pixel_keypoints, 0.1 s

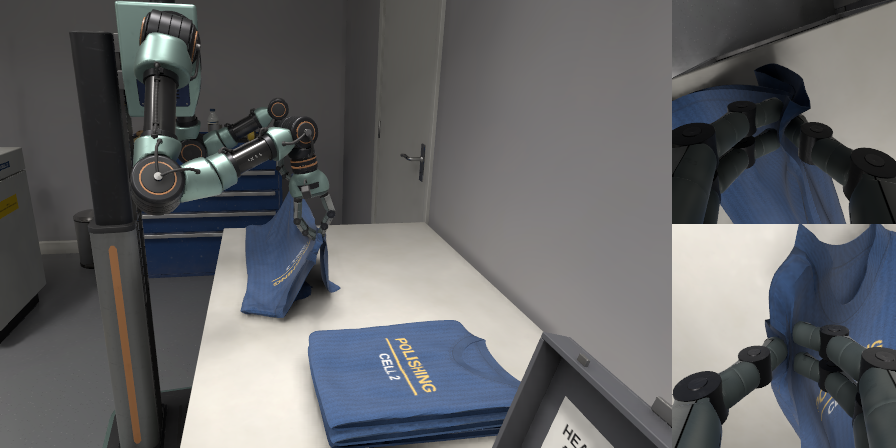R -41 16 1135, 18 93 33, -98 18 3, 2, tips 0 -6 146, 12 13 147, -12 13 147. L -151 -167 1692, 17 93 33, 97 -9 -24, 0, tips 0 8 146, 12 -8 147, -12 -9 146. Base. Camera 559, 2 -95 -31

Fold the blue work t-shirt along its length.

R474436501487507501481509501t500530481i500476489m500477489 L451377501461427501455428501t500471482i500523488m500522489 B494501500
